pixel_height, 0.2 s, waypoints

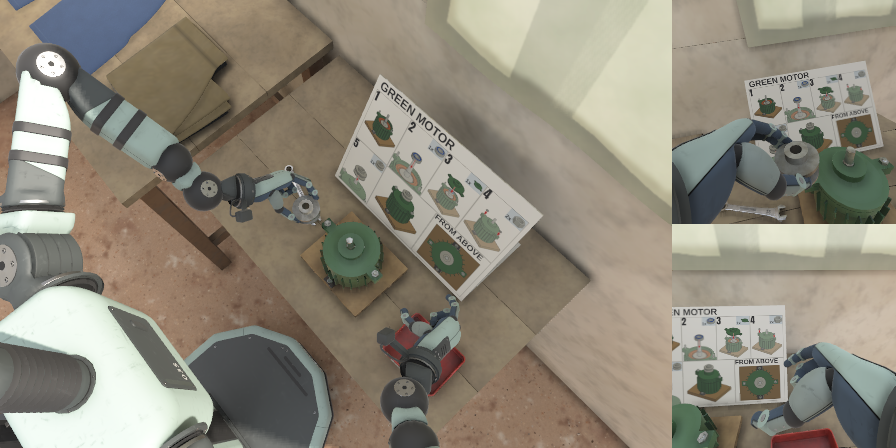R 90 902 170, -21 67 71, 96 0 28, 48, tips 12 -2 103, 12 81 104, 6 36 62, -8 34 55. L -136 925 375, 57 75 -34, -57 7 -82, 39, tips 14 -11 105, 21 -65 105, 9 -59 105, -8 -36 46. Base. Camera 1136, -7 94 34, 100 8 0

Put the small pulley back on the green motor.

R427305233500500500501t500500500i500500499m500500500r500500500 L325218211501507500485t505456483i497526492m495523489r500500500 B500500500
